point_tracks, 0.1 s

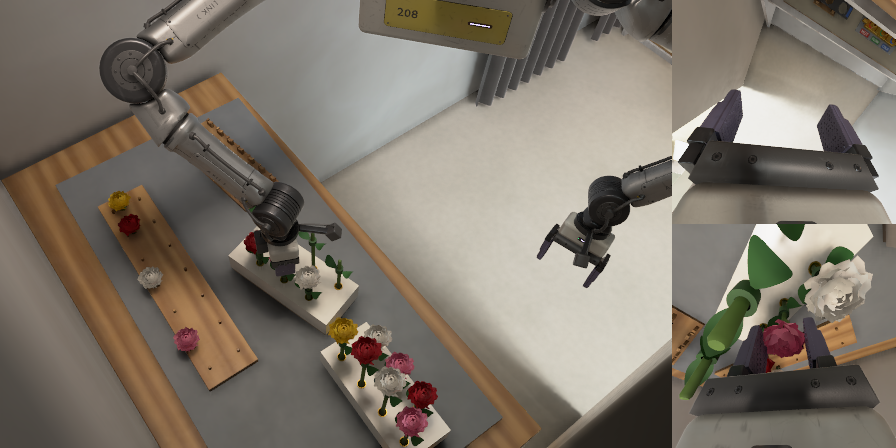R -105 67 1310, -2 53 85, 22 83 -52, 46. L 470 83 1351, -23 73 65, -79 -53 31, 94. Base. Camera 2131, 2 -54 -84
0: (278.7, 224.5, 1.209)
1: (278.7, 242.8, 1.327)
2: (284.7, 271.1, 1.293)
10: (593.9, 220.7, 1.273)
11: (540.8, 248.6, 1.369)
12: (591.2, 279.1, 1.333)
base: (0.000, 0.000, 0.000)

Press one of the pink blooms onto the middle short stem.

0: (278.5, 226.1, 1.217)
1: (278.8, 245.2, 1.335)
2: (284.3, 271.3, 1.303)
